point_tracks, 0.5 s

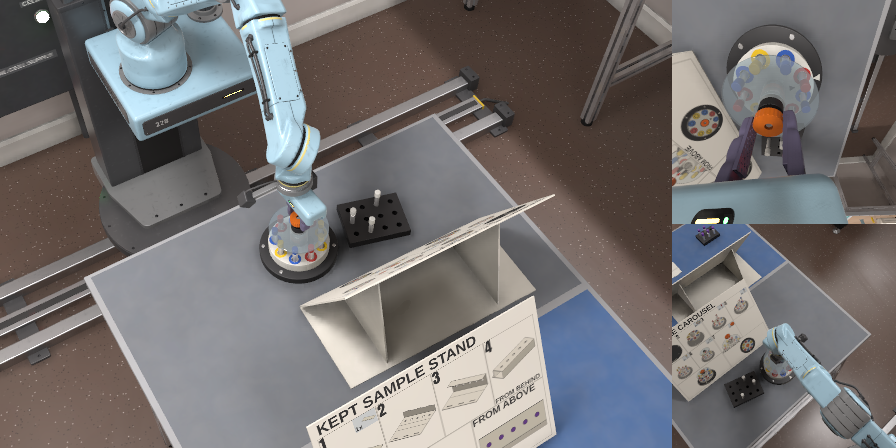R -79 -24 1633, -3 57 82, -58 -68 45, 31. Camera 1445, 3 -57 -82
0: (292.5, 171.2, 1.535)
1: (300.6, 219.6, 1.622)
2: (285.6, 201.7, 1.645)

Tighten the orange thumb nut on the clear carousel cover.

0: (296.3, 170.3, 1.538)
1: (297.1, 213.8, 1.631)
2: (296.0, 205.3, 1.642)
